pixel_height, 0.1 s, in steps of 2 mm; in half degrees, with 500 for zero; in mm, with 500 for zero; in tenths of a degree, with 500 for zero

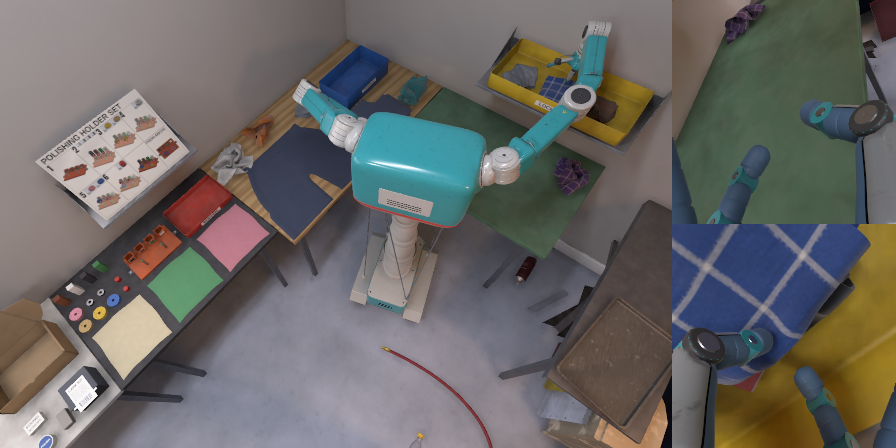R 846 1119 1182, 9 99 10, 64 -14 76, 24, tips 0 -19 123, 95 0 109, 0 19 123, -92 0 112. L 203 1368 1083, 91 32 -28, -25 -13 -96, 32, tips 0 23 123, 95 0 109, 0 -23 124, -95 0 110. Base. Camera 2350, -7 89 45, 100 8 0

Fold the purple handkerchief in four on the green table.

R571074618503500497501t500500500i500500500m500500500r498500498 L403144491500500500501t500500500i501500499m500500500r499500499 B500500500
